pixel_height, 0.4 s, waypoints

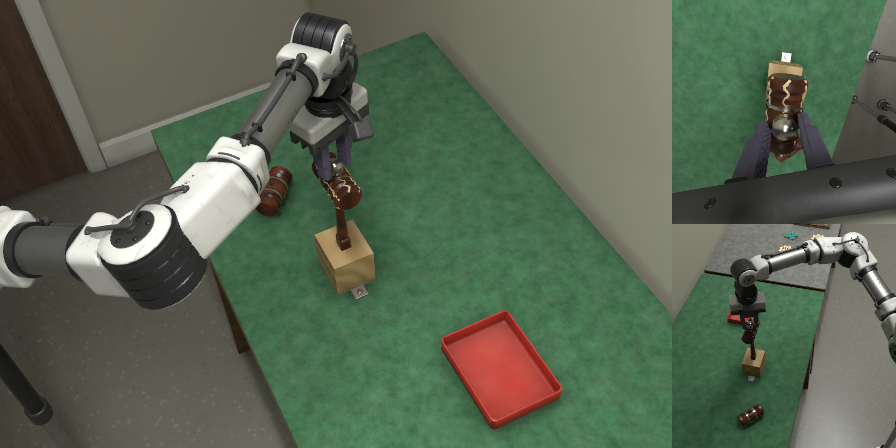R -74 924 878, -1 100 0, -70 -1 -72, 31. Camera 1189, -6 77 64, 100 8 0

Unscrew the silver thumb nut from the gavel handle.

R333163265500597500469
